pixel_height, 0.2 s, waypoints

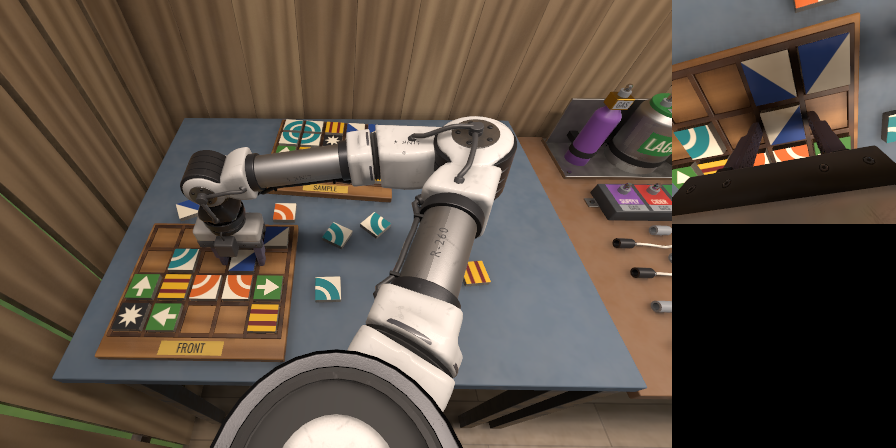R -187 561 350, 0 100 1, 100 0 -2, 64. Base. Head 0 52. Camera 595, 0 79 62, 100 0 0

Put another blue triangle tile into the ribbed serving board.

R242257034500500500501 B500500500
